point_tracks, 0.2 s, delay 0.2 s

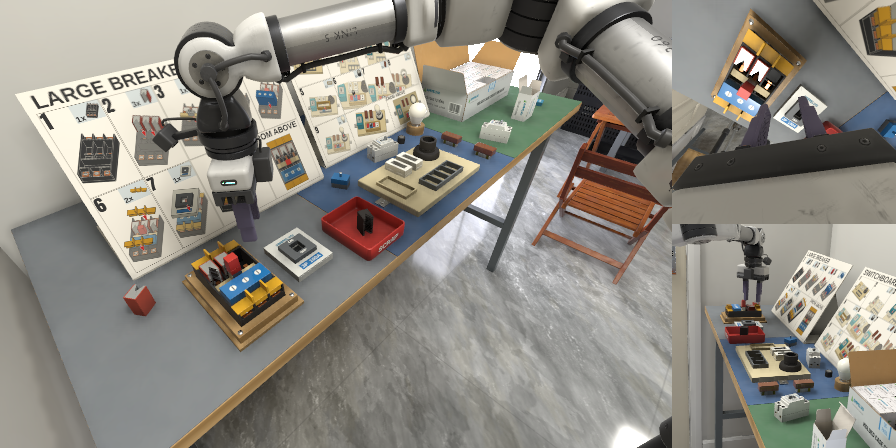R -127 -2 509, 2 76 65, -10 -64 76, 40. Base. Camera 423, -2 -76 -65
0: (231.7, 148.2, 0.431)
1: (247.5, 234.8, 0.486)
2: (251.2, 209.0, 0.531)
base: (0.000, 0.000, 0.000)

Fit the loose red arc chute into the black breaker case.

0: (147.9, 171.8, 0.403)
1: (170.7, 261.3, 0.457)
2: (187.5, 231.5, 0.503)
